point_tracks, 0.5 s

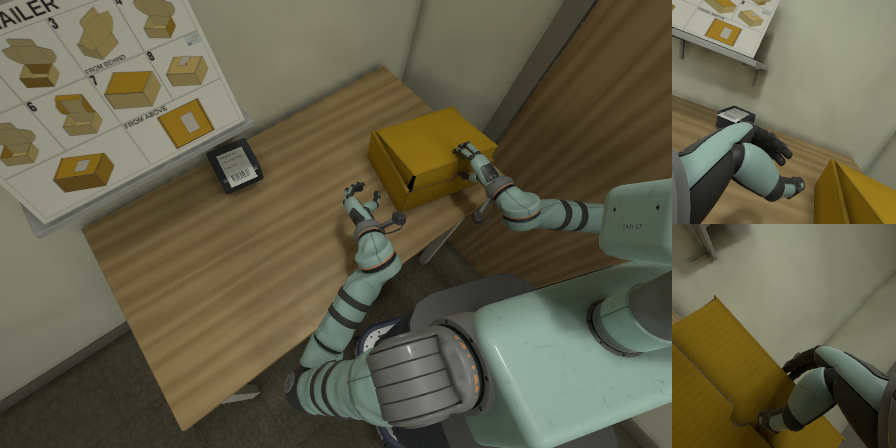R 319 -157 897, -30 -28 91, -29 -88 -36, 50, tips 13 9 104, 18 71 105, 3 71 105. L 75 -77 813, 43 -55 72, 88 45 -18, 26, tips 13 -20 105, 18 -59 106, 4 -59 105. Base. Camera 897, 3 -42 -91
0: (491.9, 168.1, 0.788)
1: (461.0, 174.5, 0.910)
2: (456.5, 148.9, 0.884)
3: (0.013, 0.009, 0.104)
4: (0.018, 0.071, 0.105)
5: (0.003, 0.071, 0.105)
10: (346.5, 217.5, 0.727)
11: (376.2, 194.2, 0.809)
12: (358.4, 185.6, 0.817)
13: (0.013, -0.020, 0.105)
14: (0.018, -0.059, 0.106)
15: (0.004, -0.059, 0.105)
base: (0.000, 0.000, 0.000)

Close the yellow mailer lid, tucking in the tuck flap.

0: (491.7, 165.5, 0.785)
1: (462.0, 175.9, 0.908)
2: (456.2, 149.5, 0.887)
3: (0.013, 0.007, 0.104)
4: (0.017, 0.071, 0.105)
5: (0.004, 0.071, 0.105)
10: (346.5, 217.4, 0.727)
11: (376.3, 194.1, 0.809)
12: (358.4, 185.5, 0.817)
14: (0.018, -0.060, 0.105)
